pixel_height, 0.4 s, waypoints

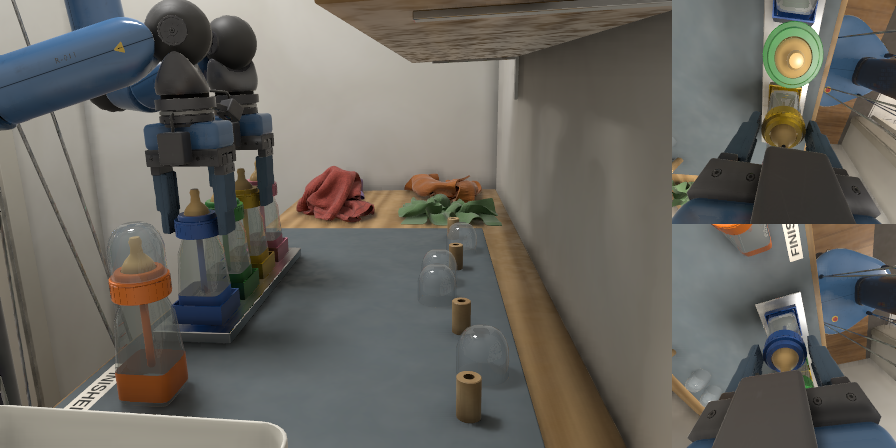R -178 158 680, 0 100 0, -97 0 26, 65. L -149 159 845, 0 100 0, -97 0 25, 64. Base. Camera 306, -1 24 97, 100 5 0

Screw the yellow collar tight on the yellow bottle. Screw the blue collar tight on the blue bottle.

R197221148500403500500 L242195148500403500500 B500500500
